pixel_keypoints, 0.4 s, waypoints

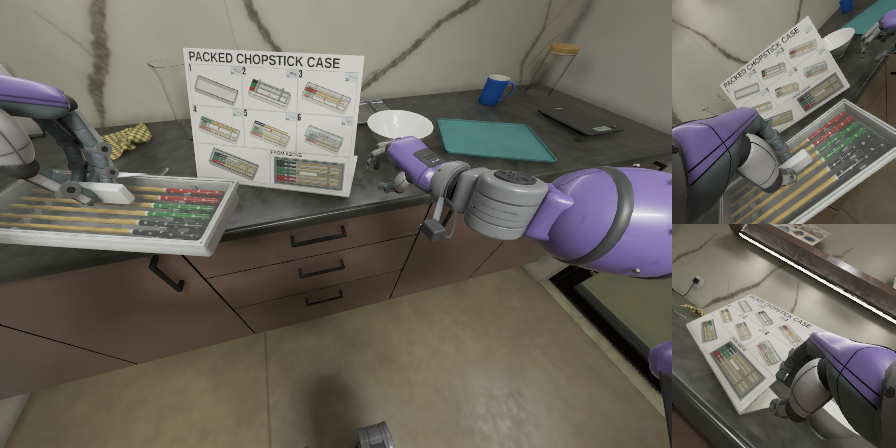R 86 -97 449, -33 9 94, -40 -92 -5, 25, tips 15 26 124, 23 67 126, 7 66 125, -10 40 66. L -272 -44 252, 0 66 75, -15 74 -65, 7, tips 16 -33 125, 21 -55 125, 5 -55 124, -13 -53 122. Base. Head -14 49. Camera 555, 0 -66 -75

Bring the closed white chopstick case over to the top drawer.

R582392499546440499538413500t500500500m500500500r500500500 L132244494250448505266432488t501483494i499511495m500505497r500501499 B499506500
